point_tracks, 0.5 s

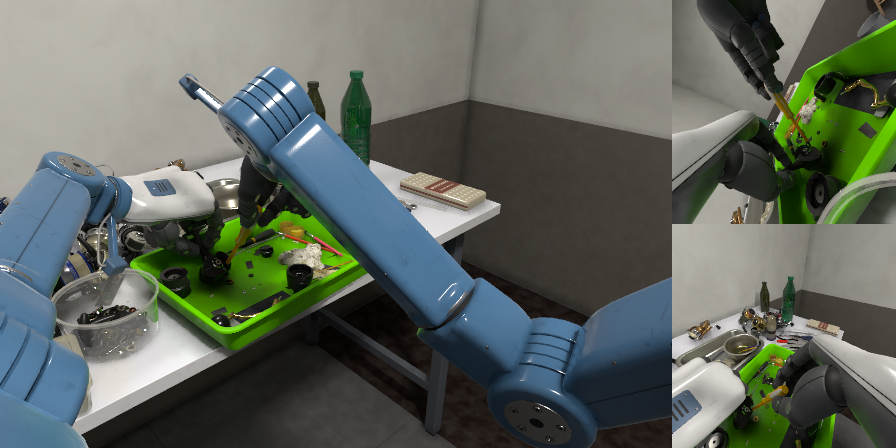R -126 -16 817, -42 66 62, 53 -38 76, 5, tips 22 52 176, 35 81 178, 9 76 177, -14 61 80, -31 59 72. L -240 35 916, 1 51 86, -81 50 -29, 0, tips 23 -54 176, 25 -80 178, 9 -64 89, -14 -61 79, -31 -59 73. Camera 492, 0 -90 -44
0: (281.6, 156.2, 0.742)
1: (249.5, 216.0, 0.807)
2: (259.8, 210.3, 0.826)
3: (0.022, 0.052, 0.176)
4: (0.035, 0.081, 0.178)
5: (0.009, 0.076, 0.177)
6: (-0.014, 0.061, 0.080)
7: (-0.031, 0.059, 0.072)
10: (180.9, 206.2, 0.813)
11: (193.7, 246.0, 0.913)
12: (203.8, 240.1, 0.919)
13: (0.023, -0.054, 0.176)
14: (0.025, -0.080, 0.178)
15: (0.009, -0.064, 0.089)
16: (-0.014, -0.061, 0.079)
17: (-0.031, -0.059, 0.073)

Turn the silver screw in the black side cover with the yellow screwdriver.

0: (280.0, 159.3, 0.746)
1: (249.3, 218.2, 0.813)
2: (257.6, 213.6, 0.828)
3: (0.020, 0.072, 0.169)
4: (0.031, 0.066, 0.172)
5: (0.008, 0.066, 0.172)
6: (-0.015, 0.060, 0.080)
10: (181.2, 208.3, 0.814)
11: (193.9, 248.1, 0.914)
12: (204.0, 242.3, 0.920)
13: (0.025, -0.077, 0.167)
14: (0.028, -0.054, 0.166)
15: (0.009, -0.065, 0.089)
16: (-0.015, -0.061, 0.079)
